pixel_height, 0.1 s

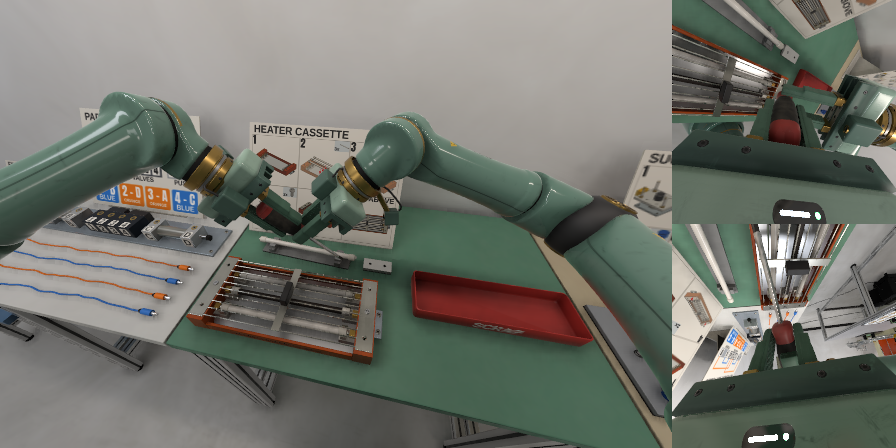R -61 277 285, -71 70 -6, 9 0 -100, 26. L -84 259 282, 66 75 5, 75 -66 7, 29. Base. Head -8 43. Camera 472, 0 68 73, 100 0 0

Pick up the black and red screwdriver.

R300229195500500500474 L286222214500500500471 B500500500 E501500
